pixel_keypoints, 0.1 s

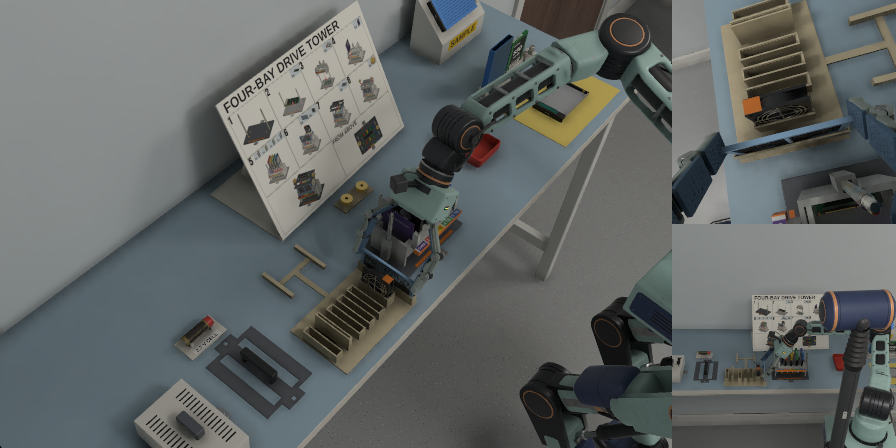R 93 78 1445, -41 85 32, -76 -51 40, 119. Base. Camera 1212, 4 -64 -76

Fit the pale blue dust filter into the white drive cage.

R580473495578587496522530494 B500500500
